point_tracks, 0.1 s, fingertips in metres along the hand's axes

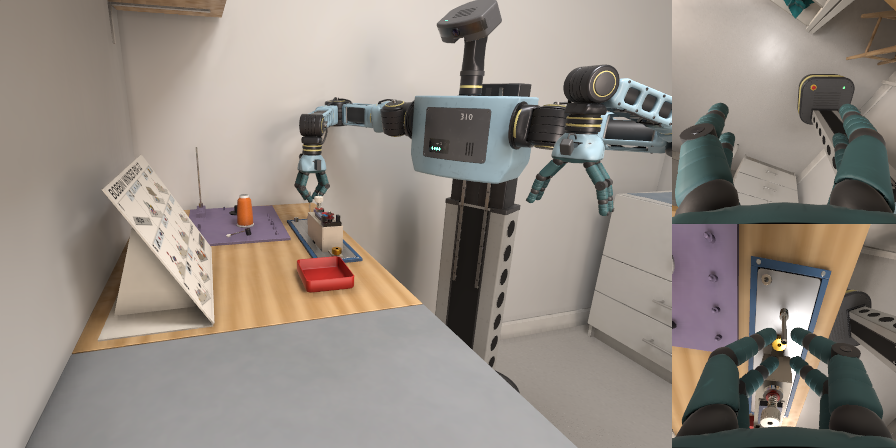R -76 -87 1312, -2 96 29, 89 -11 44, 14, tips 18 -15 131, 19 15 131, -19 14 131, -19 -14 131. L 465 -46 827, -2 96 29, -71 -22 67, 112, tips 19 66 131, 19 -66 131, -19 -66 131, -19 66 131. Base. Camera 406, 2 -96 -29
0: (311.1, 157.6, 1.277)
1: (306.1, 196.1, 1.305)
2: (315.8, 195.2, 1.319)
3 thumb: (0.018, -0.015, 0.131)
4 index: (0.019, 0.015, 0.131)
5 middle: (-0.019, 0.014, 0.131)
6 ring: (-0.019, -0.014, 0.131)
10: (579.2, 139.0, 0.792)
11: (533.9, 194.4, 0.871)
12: (605.8, 206.2, 0.783)
13 thumb: (0.019, 0.066, 0.131)
14 index: (0.019, -0.066, 0.131)
15 middle: (-0.019, -0.066, 0.131)
16 ring: (-0.019, 0.066, 0.131)
base: (0.000, 0.000, 0.000)

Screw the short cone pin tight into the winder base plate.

0: (313.9, 157.4, 1.286)
1: (311.4, 196.2, 1.306)
2: (316.2, 194.1, 1.336)
3 thumb: (0.018, -0.016, 0.131)
5 middle: (-0.019, 0.015, 0.131)
6 ring: (-0.019, -0.015, 0.131)
10: (579.4, 139.0, 0.792)
11: (534.0, 194.4, 0.871)
12: (606.0, 206.3, 0.783)
